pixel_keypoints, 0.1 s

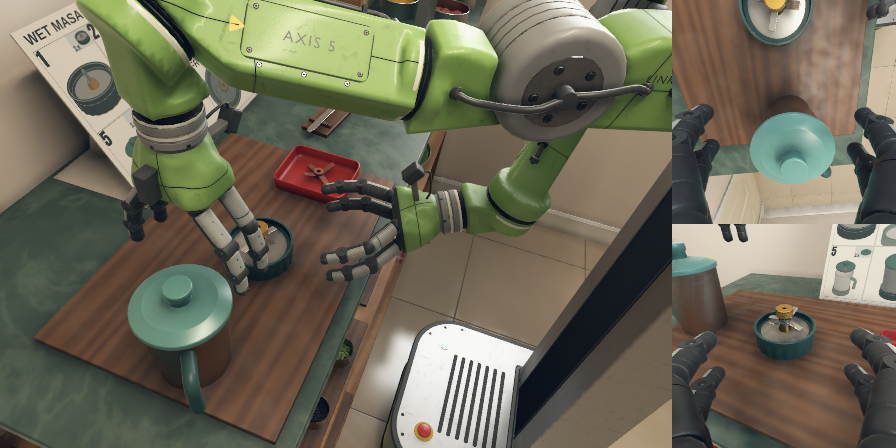R -5 8 684, -98 15 13, -1 -71 70, 119, tips 18 -67 147, 18 67 147, -18 67 146, -18 -67 147. L -154 25 529, -7 70 71, 88 38 -29, 126, tips 19 71 146, 18 -71 147, -18 -71 146, -18 71 146. Base. Camera 568, 7 -70 -71

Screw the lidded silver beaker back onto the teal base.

R579488500496560503495459498t500501500i500500500m500500500r500500500 L331419456414580477290521448t500501500i500500500m500500500r500500500 B500500500
